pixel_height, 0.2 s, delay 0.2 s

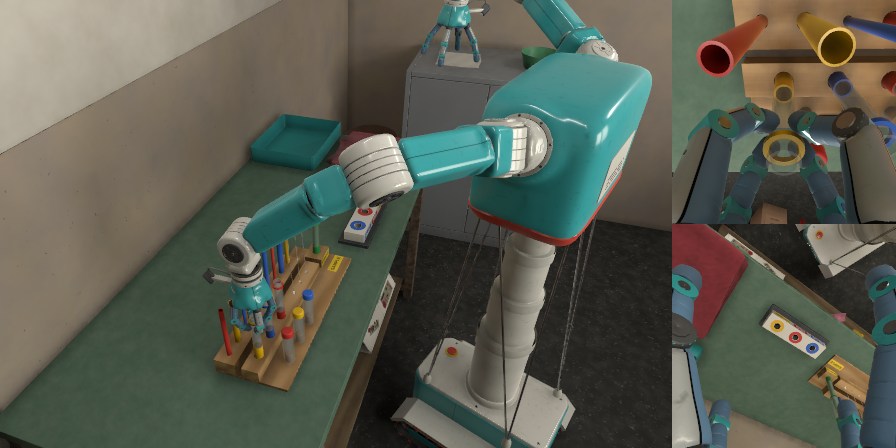R 301 426 1352, 0 100 0, -47 0 -88, 126, tips 0 -73 123, 72 0 123, 0 72 123, -72 0 123. L -172 769 709, 1 100 0, -44 1 90, 13, tips 0 13 122, 13 0 122, 0 -13 122, -13 0 121. Base. Camera 903, 0 59 81, 100 1 0

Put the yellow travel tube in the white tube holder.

R449053478 L250295212500500500487t500483490i476500484m500524484r524500484 B500500500
